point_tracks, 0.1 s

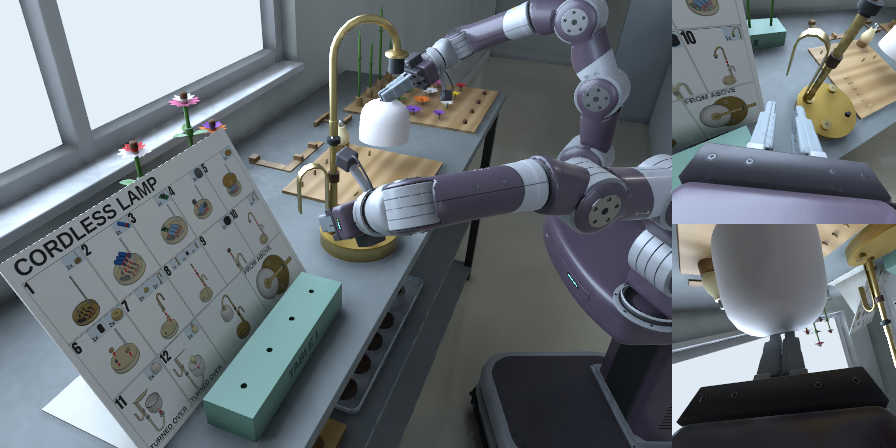R 119 -304 1271, -81 59 -6, 35 40 -84, 6. L -2 -7 883, -44 7 90, 84 -31 44, 24. Base. Camera 1421, 0 -84 -55
0: (425.5, 66.4, 1.278)
1: (382.8, 94.0, 1.282)
2: (387.5, 96.2, 1.260)
10: (369.8, 212.5, 0.775)
11: (344.8, 214.8, 0.892)
12: (322.3, 223.1, 0.873)
base: (0.000, 0.000, 0.000)

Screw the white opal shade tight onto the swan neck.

0: (426.8, 46.1, 1.250)
1: (382.7, 74.1, 1.254)
2: (389.3, 76.5, 1.226)
10: (381.3, 190.4, 0.786)
11: (350.5, 186.6, 0.899)
12: (330.7, 194.1, 0.881)
